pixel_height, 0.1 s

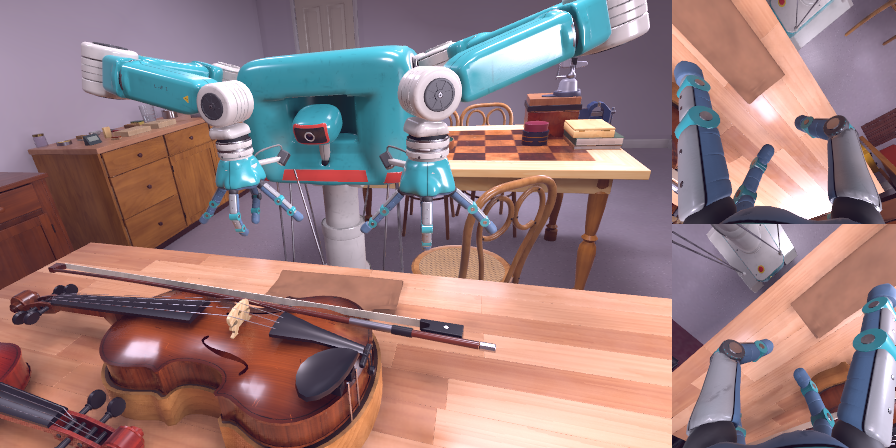R -183 272 644, 1 100 -1, -19 -1 -98, 36, tips 0 -25 123, 96 0 109, 0 25 123, -92 0 112. L 119 272 541, -1 100 0, 18 0 98, 37, tips 0 25 123, 95 0 110, 0 -25 123, -96 0 108. Camera 390, -3 41 91, 100 9 0

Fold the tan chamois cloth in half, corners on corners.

done
